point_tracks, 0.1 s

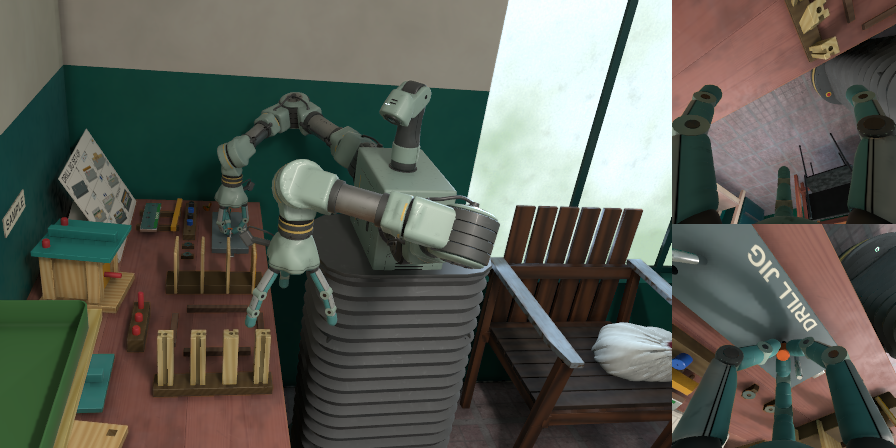R -316 17 1949, -11 89 44, 49 43 -76, 8, tips 0 -13 145, 10 6 144, -11 5 144. L -84 147 1175, -10 89 44, -18 -45 87, 142, tips 0 82 147, 71 -41 147, -71 -41 147. Base. Camera 946, 10 -89 -44
0: (230.6, 192.0, 1.896)
1: (227.4, 226.6, 1.960)
2: (230.9, 230.8, 1.939)
3: (0.000, -0.013, 0.145)
4: (0.010, 0.006, 0.144)
5: (-0.011, 0.005, 0.144)
10: (293.0, 246.5, 1.122)
11: (283.0, 280.9, 1.246)
12: (293.8, 331.9, 1.104)
13: (0.000, 0.082, 0.147)
14: (0.071, -0.041, 0.147)
15: (-0.071, -0.041, 0.147)
base: (0.000, 0.000, 0.000)

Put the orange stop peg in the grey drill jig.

0: (230.7, 196.0, 1.902)
1: (227.7, 230.2, 1.967)
2: (231.4, 234.8, 1.944)
3: (0.000, 0.008, 0.133)
4: (-0.014, -0.009, 0.126)
5: (0.014, -0.008, 0.126)
10: (292.5, 246.3, 1.122)
11: (282.6, 280.9, 1.246)
12: (293.3, 331.7, 1.104)
